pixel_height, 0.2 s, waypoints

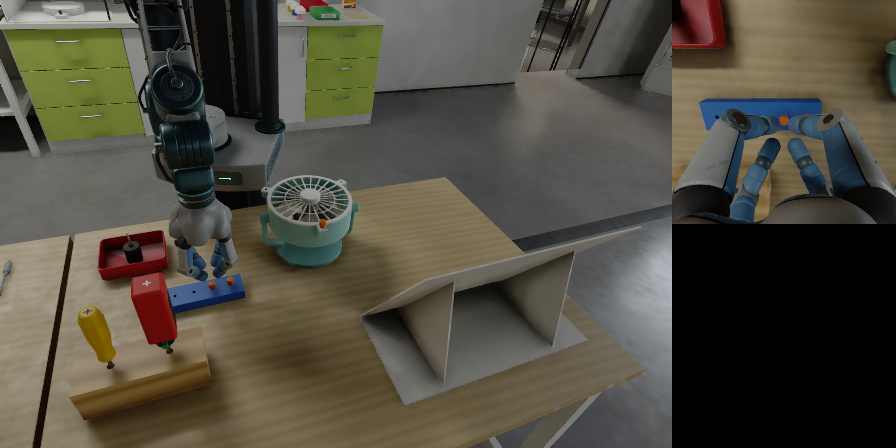R -202 570 558, 0 100 0, 91 0 -41, 21, tips 0 -20 158, 20 0 157, 0 20 157, -20 0 157. Base. Camera 654, 5 62 78, 100 -8 0

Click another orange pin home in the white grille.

R209271069500500500499t500501499i500500500m500500500r500500500 B500500500
